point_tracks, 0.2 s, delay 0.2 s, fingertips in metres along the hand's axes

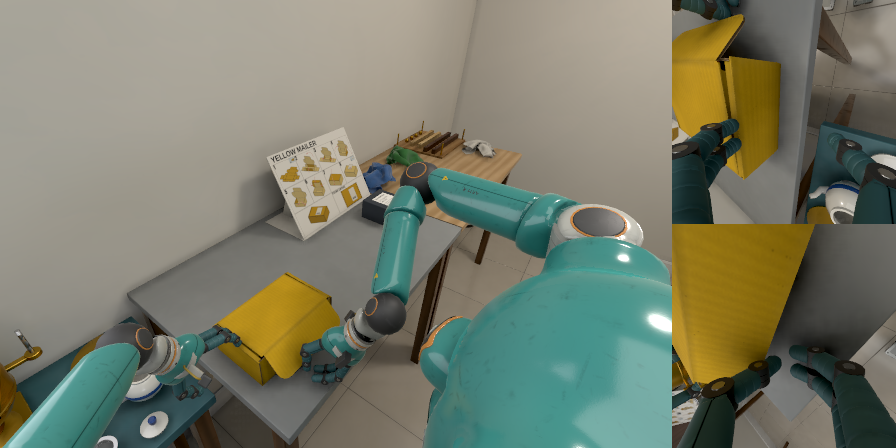R -50 306 722, -59 63 51, 80 57 21, 8, tips 0 -11 144, 12 14 146, -12 14 146. L -245 285 691, 25 45 86, -52 81 -27, 96, tips 0 57 146, 12 -56 146, -12 -55 147. Base. Camera 679, 2 -84 -54
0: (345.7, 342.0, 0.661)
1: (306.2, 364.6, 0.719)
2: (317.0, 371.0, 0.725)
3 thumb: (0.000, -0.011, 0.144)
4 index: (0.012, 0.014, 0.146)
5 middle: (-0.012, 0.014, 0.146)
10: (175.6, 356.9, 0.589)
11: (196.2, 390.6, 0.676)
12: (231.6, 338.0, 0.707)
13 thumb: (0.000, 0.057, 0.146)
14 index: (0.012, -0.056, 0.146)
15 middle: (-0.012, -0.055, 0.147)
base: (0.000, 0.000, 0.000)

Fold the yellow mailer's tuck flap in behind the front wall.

0: (345.2, 342.0, 0.662)
1: (303.1, 363.0, 0.719)
2: (319.1, 372.4, 0.728)
3 thumb: (0.000, -0.025, 0.148)
4 index: (0.012, 0.015, 0.147)
5 middle: (-0.012, 0.015, 0.147)
10: (175.3, 356.8, 0.590)
11: (199.2, 385.5, 0.680)
12: (228.2, 342.5, 0.705)
14 index: (0.012, -0.039, 0.148)
15 middle: (-0.012, -0.048, 0.148)
